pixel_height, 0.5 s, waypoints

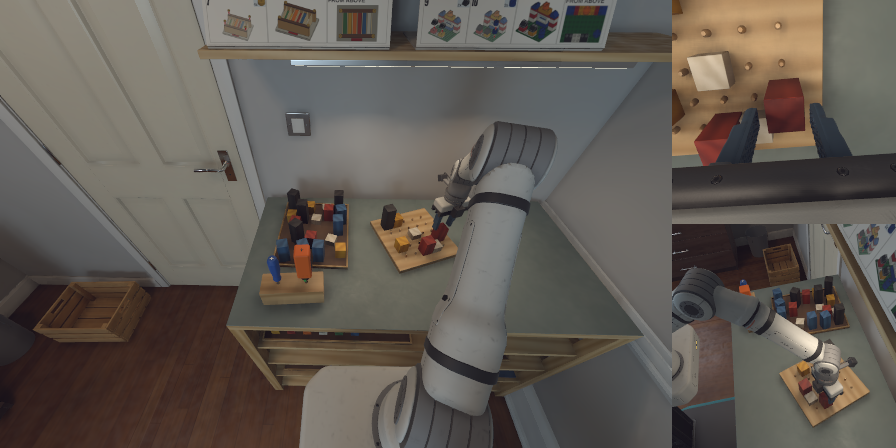R 381 659 630, 0 100 1, 95 0 31, 47. Base. Camera 755, 0 72 69, 100 0 0

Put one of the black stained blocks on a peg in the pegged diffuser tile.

R419210143499484500500 B500500500
